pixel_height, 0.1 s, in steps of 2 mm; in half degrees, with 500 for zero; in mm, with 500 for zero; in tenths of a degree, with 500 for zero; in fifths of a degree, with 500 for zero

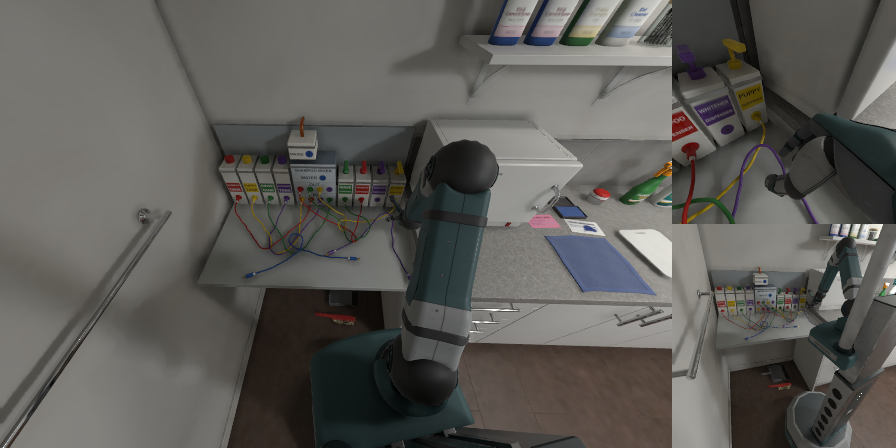R 239 703 637, -45 78 44, 84 20 50, 18, tips 15 24 124, 15 70 125, 6 44 74. Base. Head -10 49. Camera 1660, 0 76 65, 100 0 0

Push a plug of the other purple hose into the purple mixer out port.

R390217485504491492499t500500500i500500500m500500500 B500500500
